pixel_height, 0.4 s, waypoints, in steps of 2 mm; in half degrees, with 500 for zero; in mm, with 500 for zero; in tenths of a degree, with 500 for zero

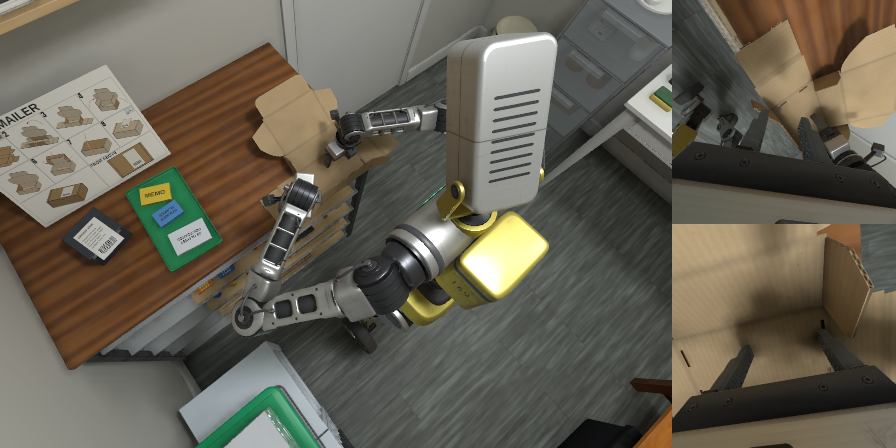R 59 1044 628, -12 98 14, 77 0 64, 90. L -45 920 423, -3 91 41, 6 -41 91, 42. Base. Camera 1921, 4 94 35, 100 -5 0

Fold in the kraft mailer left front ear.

R338156433498500501500 L314204484463463511500 B500500500
